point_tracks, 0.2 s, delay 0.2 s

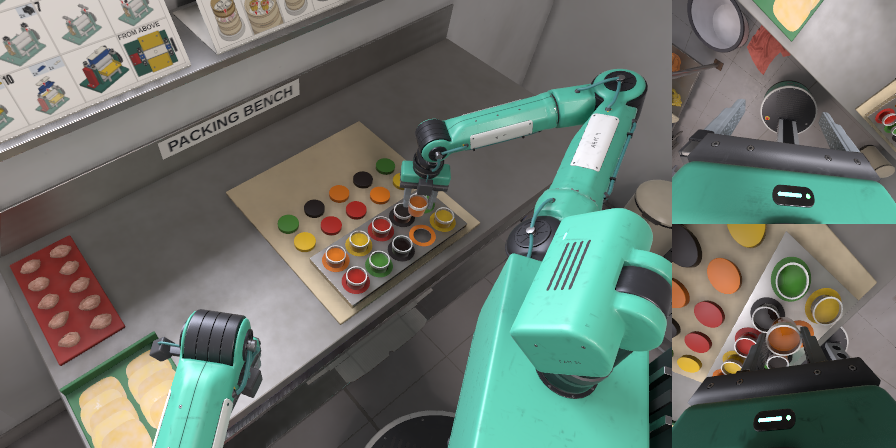R 203 -53 1274, -3 61 79, 100 9 -3, 48. L -157 274 819, -3 61 79, 35 -74 58, 110. Base. Camera 1083, 3 -60 -80
0: (425.6, 167.9, 1.178)
1: (403.5, 200.2, 1.275)
2: (430.9, 202.7, 1.273)
10: (225.9, 366.0, 0.723)
11: (254.5, 358.6, 0.856)
12: (217.0, 435.0, 0.781)
base: (0.000, 0.000, 0.000)

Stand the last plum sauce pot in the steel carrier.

0: (433.9, 190.1, 1.174)
1: (412.5, 221.2, 1.270)
2: (437.3, 223.4, 1.268)
10: (225.8, 366.1, 0.723)
11: (254.4, 358.7, 0.856)
12: (216.9, 435.1, 0.781)
